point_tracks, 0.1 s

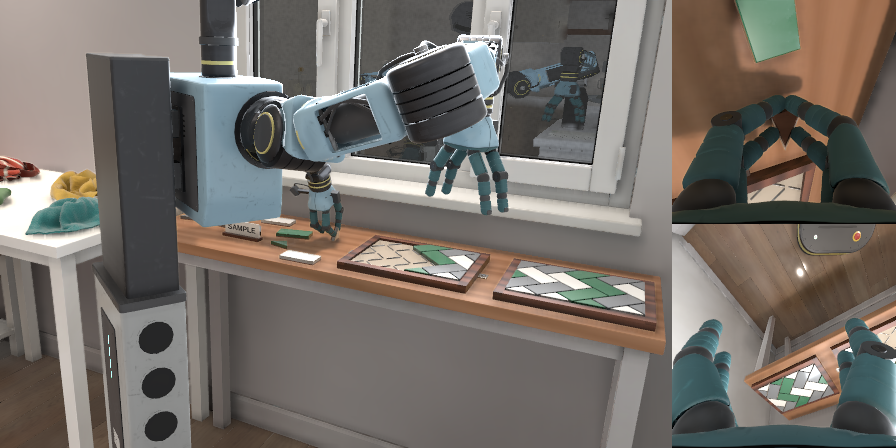R 213 -46 997, -3 96 28, -53 -26 81, 112, tips 19 -66 131, 19 66 131, -19 66 131, -19 -66 131. L -19 12 1620, 15 81 57, 42 -57 70, 0, tips 19 7 130, 19 -6 130, -19 -12 131, -19 15 131. Base. Camera 506, 3 -96 -28
0: (471.2, 121.9, 0.963)
1: (493.8, 204.4, 0.943)
2: (437.6, 186.9, 1.050)
3: (0.019, -0.066, 0.131)
4: (0.019, 0.066, 0.131)
5: (-0.019, 0.066, 0.131)
6: (-0.019, -0.066, 0.131)
10: (320.4, 189.9, 1.552)
11: (329.4, 225.5, 1.627)
12: (326.2, 229.8, 1.613)
13: (0.019, 0.007, 0.130)
14: (0.019, -0.006, 0.130)
15: (-0.019, -0.012, 0.131)
16: (-0.019, 0.015, 0.131)
base: (0.000, 0.000, 0.000)

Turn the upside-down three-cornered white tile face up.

10: (311.5, 192.0, 1.562)
11: (328.8, 226.7, 1.629)
12: (326.1, 231.2, 1.614)
13: (0.019, 0.005, 0.129)
14: (0.019, -0.001, 0.128)
15: (-0.019, -0.007, 0.129)
16: (-0.019, 0.009, 0.129)
